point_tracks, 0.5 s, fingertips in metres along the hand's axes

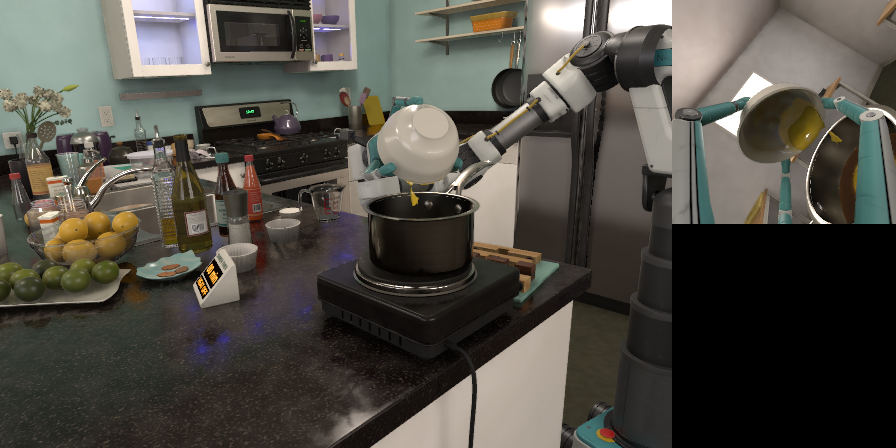R 127 -121 720, 20 4 -98, 10 99 7, 107, tips 0 -59 198, 50 31 199, -52 34 199. Base. Camera 371, -5 -96 -28
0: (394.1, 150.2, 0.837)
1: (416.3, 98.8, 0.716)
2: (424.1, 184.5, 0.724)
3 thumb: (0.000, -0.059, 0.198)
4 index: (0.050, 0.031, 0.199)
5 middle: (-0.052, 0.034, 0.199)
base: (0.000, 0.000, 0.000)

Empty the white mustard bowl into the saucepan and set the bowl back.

0: (393.9, 143.0, 0.833)
1: (419.2, 105.8, 0.707)
2: (422.3, 182.1, 0.729)
3 thumb: (0.000, -0.022, 0.194)
4 index: (0.003, 0.002, 0.189)
5 middle: (-0.004, 0.002, 0.189)
